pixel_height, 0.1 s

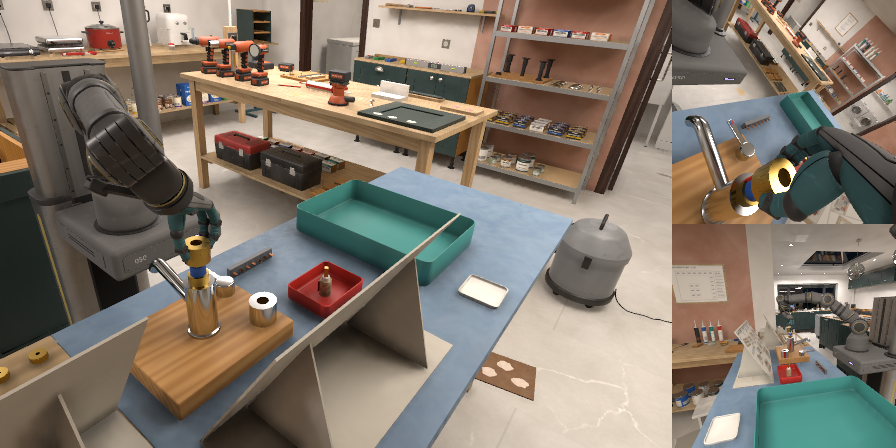R -196 356 561, 0 100 0, 40 0 92, 33, tips 13 16 104, 20 61 105, 5 62 106. Base. Camera 560, 3 47 88, 100 -6 0

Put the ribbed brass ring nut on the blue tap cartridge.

R195247203500500500485t501523494i499490498m500488496 B500500500
